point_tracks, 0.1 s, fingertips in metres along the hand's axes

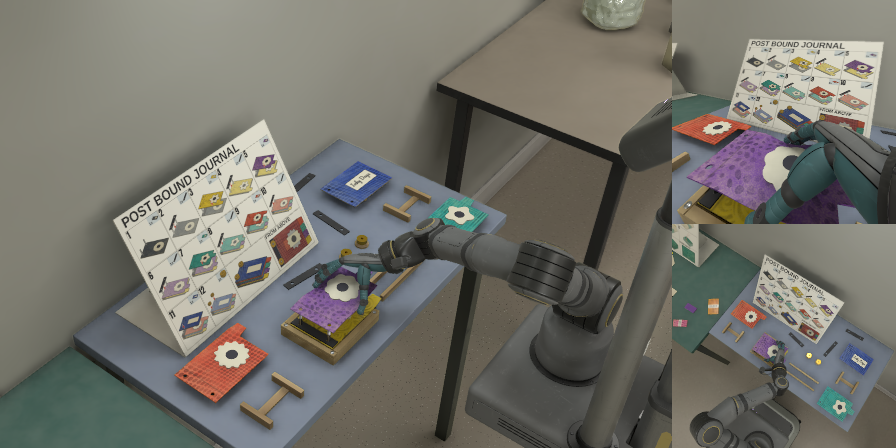R 3 139 1689, -48 87 10, -79 -48 39, 81, tips 13 -16 100, 17 88 104, 4 93 104. Base. Camera 1264, 4 -76 -64
0: (366.9, 241.1, 1.677)
1: (357.5, 308.8, 1.669)
2: (316.2, 282.2, 1.708)
3 thumb: (0.013, -0.016, 0.100)
4 index: (0.017, 0.088, 0.104)
5 middle: (0.004, 0.093, 0.104)
base: (0.000, 0.000, 0.000)

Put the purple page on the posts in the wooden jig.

0: (366.8, 241.2, 1.677)
1: (357.5, 309.0, 1.669)
2: (316.2, 282.3, 1.708)
3 thumb: (0.014, -0.015, 0.100)
4 index: (0.017, 0.088, 0.105)
5 middle: (0.004, 0.091, 0.105)
